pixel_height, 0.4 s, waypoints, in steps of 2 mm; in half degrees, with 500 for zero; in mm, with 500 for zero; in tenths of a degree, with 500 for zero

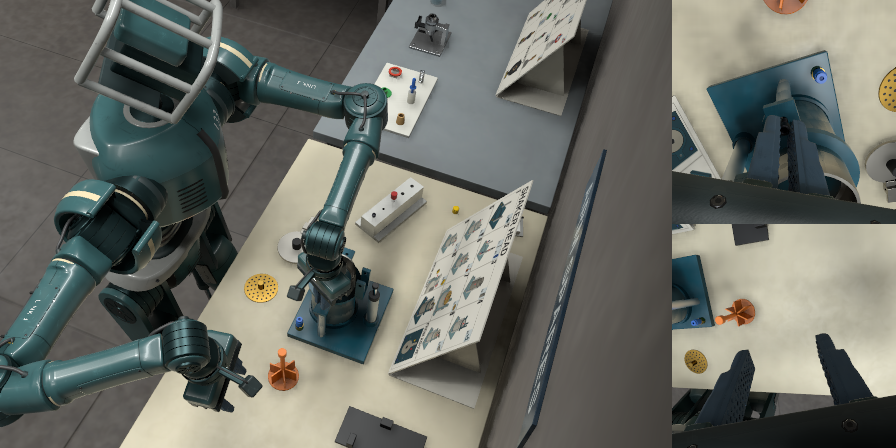R -133 1125 517, 22 96 15, -25 20 -95, 53. L 15 1280 782, 0 100 1, -62 -1 78, 9. Base. Camera 2294, 3 79 61, 100 -3 0

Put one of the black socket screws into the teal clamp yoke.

L322302502500500500492 B500500500
